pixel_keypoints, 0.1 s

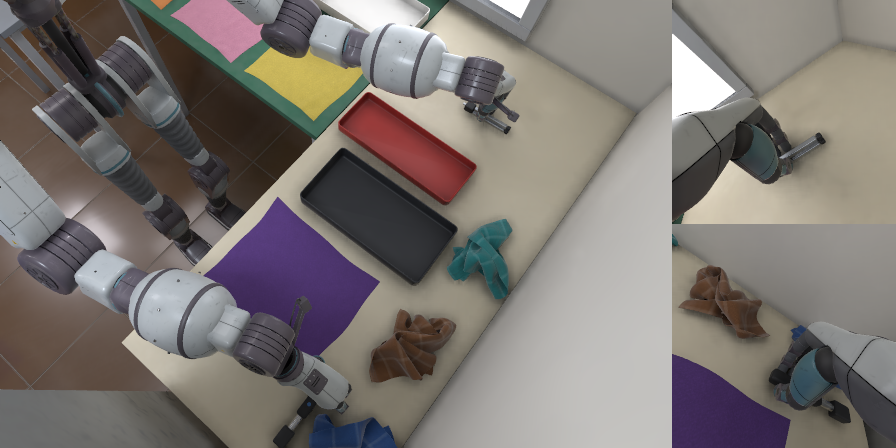R -20 332 972, -1 34 94, 77 60 -21, 18, tips 22 38 153, 30 76 154, 6 77 154. L 386 -290 1195, 0 35 94, -63 73 -27, 10, tips 22 -41 152, 30 -72 154, 6 -71 154. Base. Camera 1047, 0 -34 -94

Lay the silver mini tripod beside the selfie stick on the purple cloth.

R490733497486729495495741499t502524492i500484494m501491497 L663286499646334500650327498t500496499i500501500m499502499 B500500500
